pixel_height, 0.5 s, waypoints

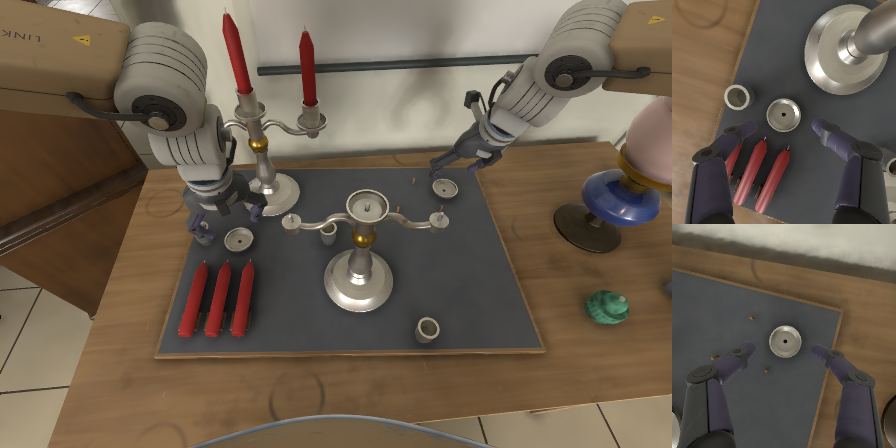R 237 445 456, -8 93 36, 98 0 21, 65, tips 0 -41 146, 0 40 147. L -185 455 329, -10 98 18, 90 1 44, 65, tips 0 41 146, 0 -40 146. Base. Head -1 54. Camera 530, 0 81 59, 100 0 0

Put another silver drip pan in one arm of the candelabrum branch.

R453170076501502501501t500500500i500500500 L232224076500500500501t500500500i500499500 B500500500
